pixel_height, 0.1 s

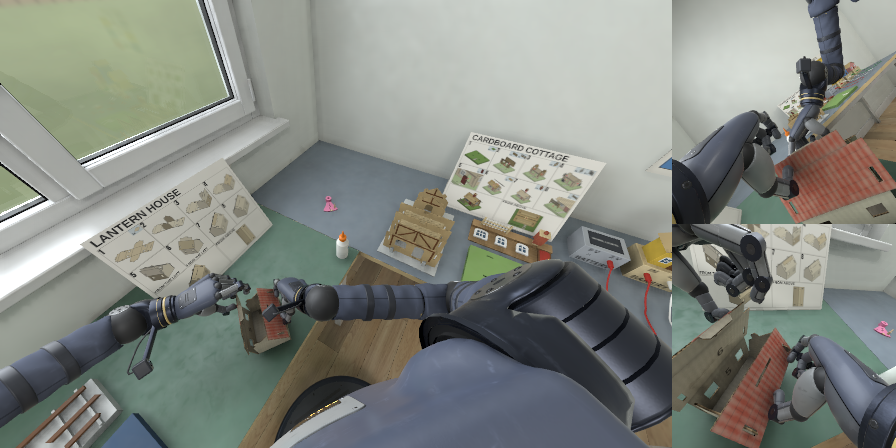R -159 629 239, -38 91 -17, -43 -2 90, 29, tips 17 16 107, 16 78 107, 6 44 74, -10 40 66, -21 39 60. L -229 541 225, 62 72 31, -64 69 -33, 28, tips 16 -17 107, 16 -77 108, 6 -43 75, -10 -40 66, -22 -39 60. Base. Camera 690, 0 75 66, 100 0 0

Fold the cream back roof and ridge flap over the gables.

R278306061500500500501t500500500i500500500m500500500r501500500l500500500 L252294147506500488501t499500500i500500500m500500500r500500501l500500500 B500500500
